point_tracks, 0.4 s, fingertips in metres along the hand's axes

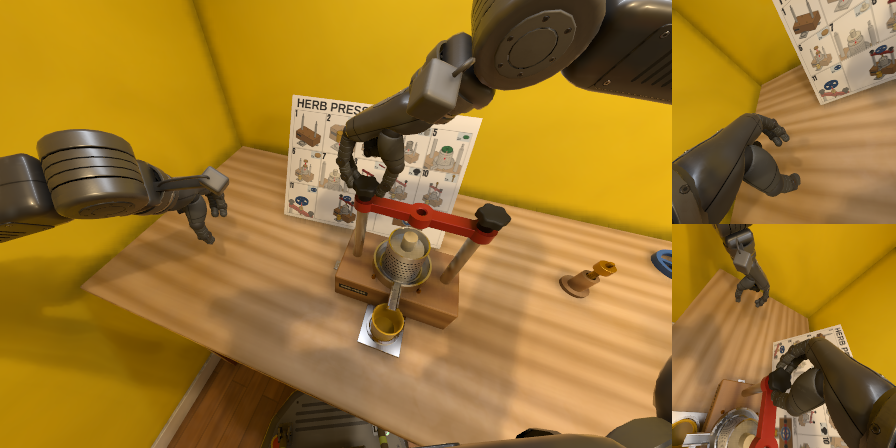R 47 -61 352, 0 66 75, -78 -47 41, 29, tips 14 25 124, 24 69 125, 6 69 126, -9 41 57, -21 40 52. L -235 0 454, -1 65 76, 8 76 -65, 52, tips 15 -13 125, 24 -80 126, 7 -80 125, -10 -40 66, -22 -40 60. Base. Head -5 45. Camera 488, 1 -65 -76
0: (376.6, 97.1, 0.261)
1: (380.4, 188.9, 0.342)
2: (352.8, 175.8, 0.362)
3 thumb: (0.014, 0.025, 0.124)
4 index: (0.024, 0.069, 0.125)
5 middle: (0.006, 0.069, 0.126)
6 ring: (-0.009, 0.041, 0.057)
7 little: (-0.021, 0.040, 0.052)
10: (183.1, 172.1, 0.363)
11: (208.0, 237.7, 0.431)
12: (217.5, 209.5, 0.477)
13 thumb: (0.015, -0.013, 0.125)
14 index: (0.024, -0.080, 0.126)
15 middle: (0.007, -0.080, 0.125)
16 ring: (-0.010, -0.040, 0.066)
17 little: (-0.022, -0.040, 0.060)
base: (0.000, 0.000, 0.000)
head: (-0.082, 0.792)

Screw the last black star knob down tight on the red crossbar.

0: (376.8, 97.6, 0.262)
1: (367.5, 190.3, 0.341)
2: (364.5, 175.4, 0.364)
3 thumb: (0.018, 0.048, 0.117)
4 index: (0.023, 0.057, 0.122)
5 middle: (0.006, 0.056, 0.121)
6 ring: (-0.010, 0.042, 0.057)
7 little: (-0.021, 0.041, 0.051)
10: (183.1, 171.9, 0.363)
11: (208.0, 237.6, 0.431)
12: (217.5, 209.4, 0.477)
17 little: (-0.022, -0.040, 0.059)
head: (-0.084, 0.792)
